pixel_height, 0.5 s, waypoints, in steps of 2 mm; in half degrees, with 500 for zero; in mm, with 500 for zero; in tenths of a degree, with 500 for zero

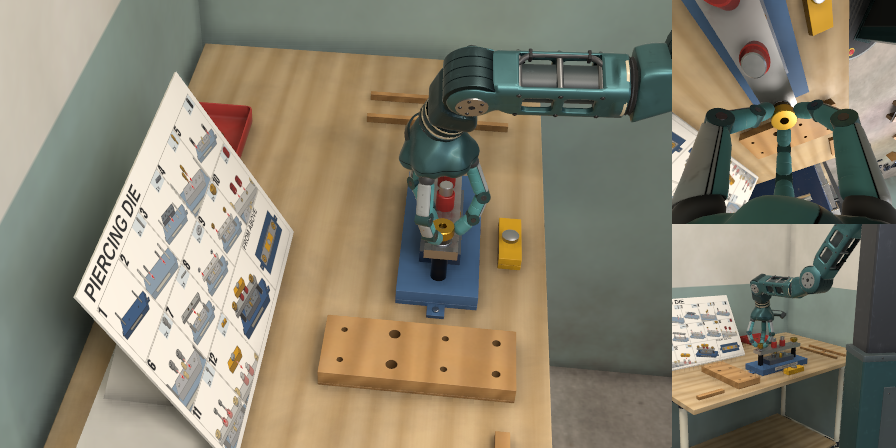R 143 935 1074, 9 98 -15, 52 -18 -83, 27, tips 0 -22 151, 19 11 151, -18 11 151. Base. Camera 1849, 0 66 76, 100 0 0

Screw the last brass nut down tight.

R442225458500639499485t500513495i484490491m516490491 B500500500
